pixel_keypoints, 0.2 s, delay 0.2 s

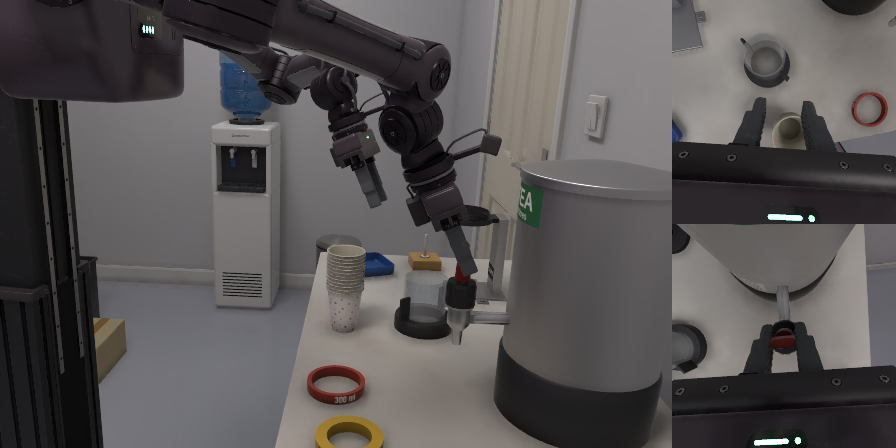R 181 53 797, 40 89 22, -6 26 -96, 21. L 73 -47 1025, 37 92 11, -31 24 -92, 36. Base. Camera 475, 3 -96 -26

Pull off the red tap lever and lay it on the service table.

R598404489628520477630527502 B500500500
